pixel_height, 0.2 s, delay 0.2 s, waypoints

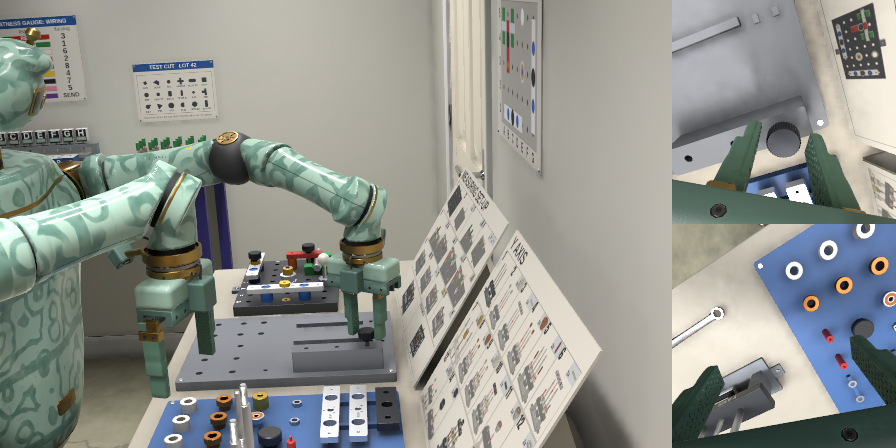R -211 432 946, 0 100 0, 30 0 95, 110. L 18 535 1271, 0 100 0, 83 0 -55, 39. Base. Camera 599, -2 27 96, 100 6 0

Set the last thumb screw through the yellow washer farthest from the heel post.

R183364167 L365328065500500500461
